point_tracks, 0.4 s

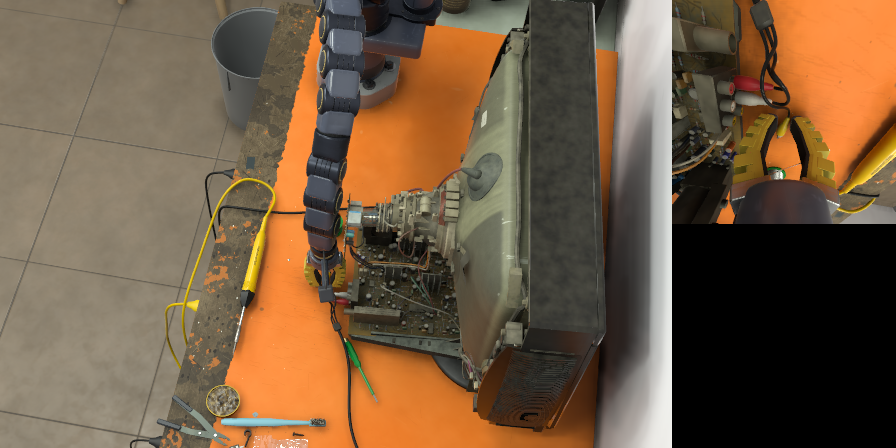R -18 95 1964, 3 56 82, -100 -3 5, 17. Camera 1752, 2 -52 -86
0: (322.3, 239.3, 1.865)
1: (335.2, 277.5, 1.963)
2: (314.3, 276.8, 1.965)

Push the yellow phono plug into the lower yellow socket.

0: (322.3, 239.3, 1.865)
1: (330.6, 277.4, 1.964)
2: (318.8, 277.0, 1.965)
